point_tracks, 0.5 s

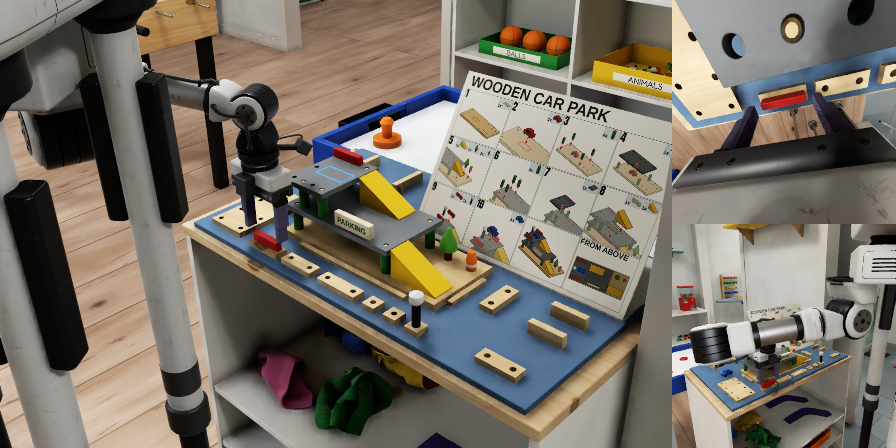R -123 5 1429, 4 87 49, 68 33 -65, 77. Base. Camera 757, -4 -87 -49
0: (258.9, 164.1, 1.371)
1: (248.1, 217.1, 1.461)
2: (282.6, 235.2, 1.398)
base: (0.000, 0.000, 0.000)

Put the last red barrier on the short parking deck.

0: (260.0, 174.6, 1.381)
1: (249.1, 226.3, 1.471)
2: (283.8, 244.8, 1.409)
